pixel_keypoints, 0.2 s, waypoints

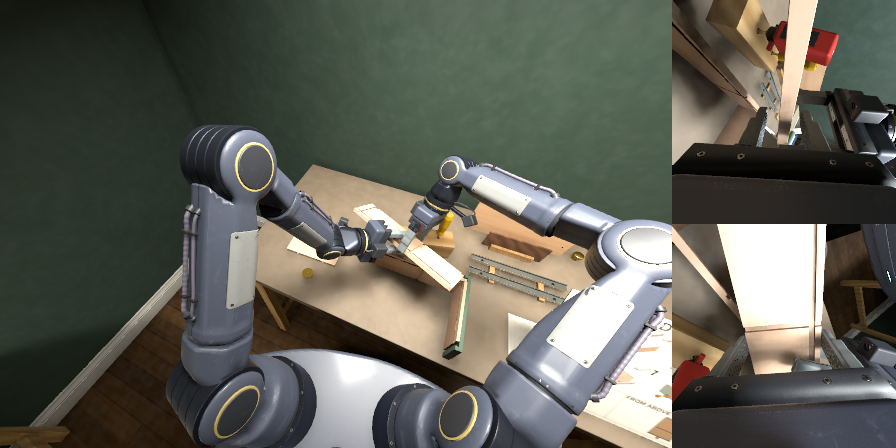R 211 53 693, -32 78 54, -69 20 -70, 90. L 178 49 694, 88 4 48, 32 -78 -54, 42. Base. Camera 1582, 0 -63 -78

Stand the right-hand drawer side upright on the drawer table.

R597475499582520495565534504 L527525499564520515560529484 B500500500
